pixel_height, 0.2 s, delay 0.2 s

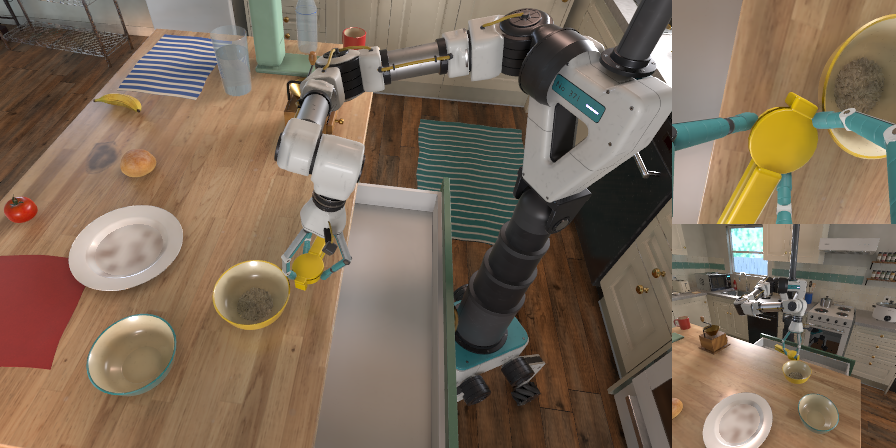R -48 751 526, -21 98 -2, -91 -18 38, 57, tips 0 -34 198, 30 18 199, -31 18 199. Base. Camera 971, 1 76 65, 100 -1 0

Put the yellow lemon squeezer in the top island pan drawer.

R344306219499473502485t500528493i465481488m536478487 B500500500
